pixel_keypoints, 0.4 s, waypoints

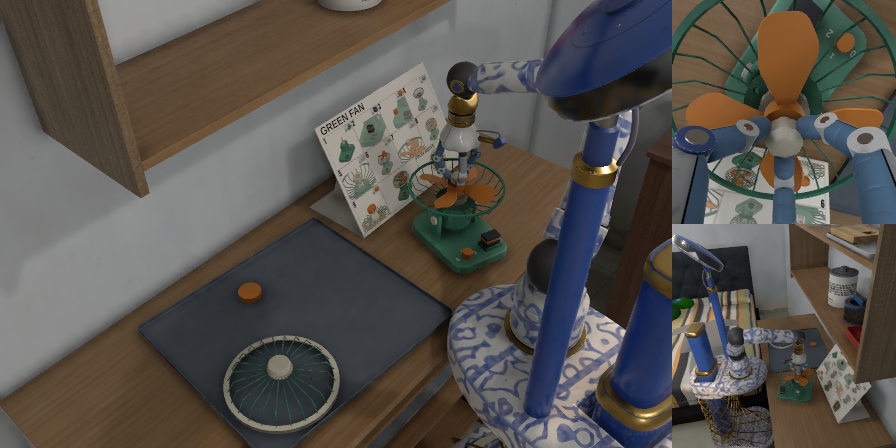R 283 -112 1657, 5 76 64, -84 38 -39, 24, tips 0 -20 146, 17 10 146, -17 10 145. Base. Camera 1190, -4 -76 -65

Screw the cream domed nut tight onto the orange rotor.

R622361500625426494613426506t500509496i488493494m512493494 B500500500
